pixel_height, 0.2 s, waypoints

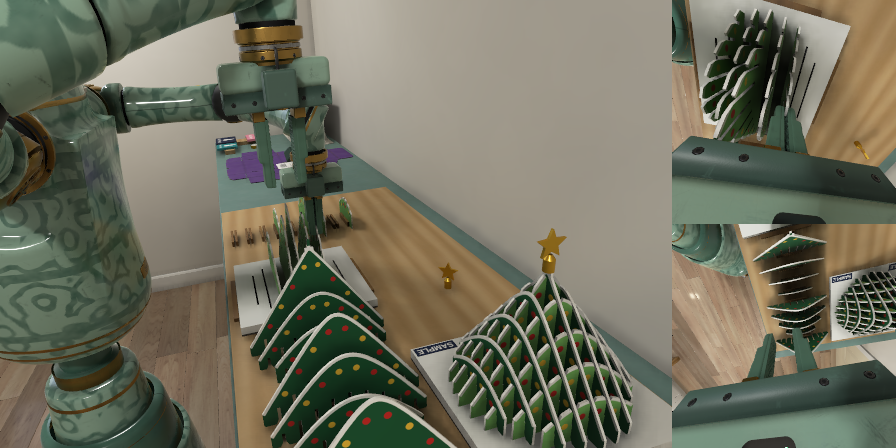R -68 134 490, -1 100 1, 96 1 28, 24. L -67 335 811, -1 100 -1, 97 2 25, 2. Base. Camera 472, -3 38 93, 100 8 0

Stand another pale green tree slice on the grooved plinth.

R284173338 L314227137500500500515 B500500500
